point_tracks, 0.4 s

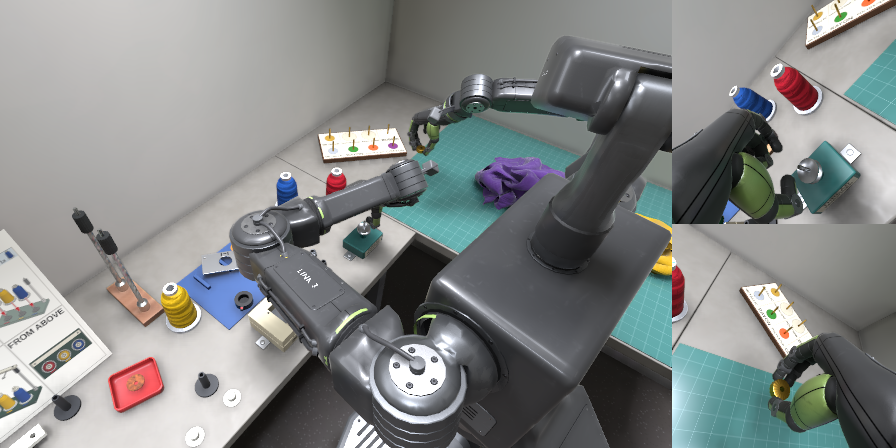R 224 -198 1078, -1 70 72, -60 -58 55, 17, tips 15 31 124, 24 63 125, 6 64 125, -10 43 56, -22 42 51. L 59 -13 961, -9 69 72, 63 60 -50, 17, tips 17 -25 106, 17 -70 107, 6 -43 74, -10 -40 66, -21 -39 59. Base. Camera 782, 2 -69 -73
0: (429.0, 105.7, 0.992)
1: (425.9, 150.4, 1.068)
2: (415.9, 143.7, 1.088)
3: (0.015, 0.031, 0.124)
4: (0.024, 0.063, 0.125)
5: (0.006, 0.064, 0.125)
6: (-0.010, 0.043, 0.056)
7: (-0.022, 0.042, 0.051)
10: (367.6, 177.5, 0.875)
11: (365.5, 221.9, 0.952)
12: (355.1, 212.6, 0.971)
13: (0.017, -0.025, 0.106)
14: (0.017, -0.070, 0.107)
15: (0.006, -0.043, 0.074)
16: (-0.010, -0.040, 0.066)
17: (-0.021, -0.039, 0.059)
base: (0.000, 0.000, 0.000)

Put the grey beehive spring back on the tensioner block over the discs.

0: (428.8, 105.6, 0.991)
1: (423.8, 149.0, 1.072)
2: (417.7, 145.0, 1.084)
3: (0.017, 0.045, 0.120)
4: (0.023, 0.055, 0.123)
5: (0.006, 0.059, 0.123)
6: (-0.010, 0.043, 0.055)
7: (-0.021, 0.041, 0.052)
10: (339.0, 179.0, 0.857)
11: (341.8, 223.1, 0.936)
12: (329.8, 216.4, 0.948)
13: (0.017, -0.026, 0.106)
14: (0.017, -0.067, 0.107)
15: (0.006, -0.044, 0.074)
17: (-0.021, -0.039, 0.060)
